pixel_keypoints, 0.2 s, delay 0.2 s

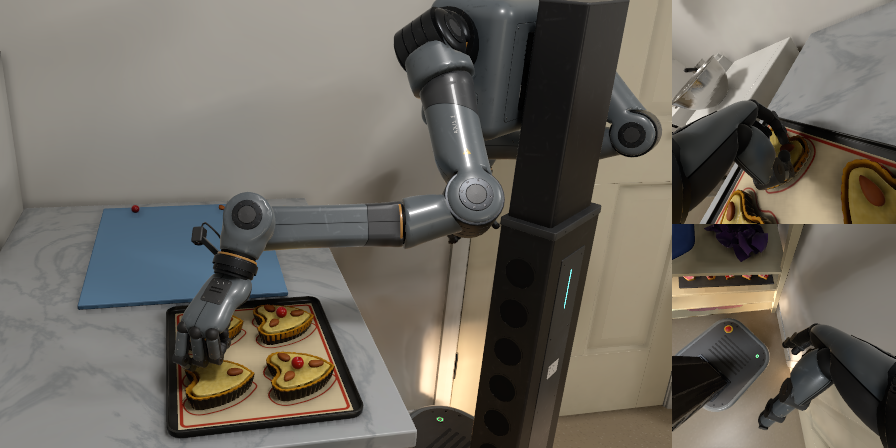R 340 18 1697, 34 94 -3, -77 30 56, 96, tips 17 -13 122, 29 106 123, 6 107 125, -18 107 121. L -190 205 998, -3 92 38, 40 -34 85, 1, tips 17 -32 108, 25 -56 109, 6 -45 65, -13 -42 58. Base. Camera 1432, 4 -92 -38

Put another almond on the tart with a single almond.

R619441500 L366604502372709500366717503t501496499i500504498m500500500r500500500 B500500500
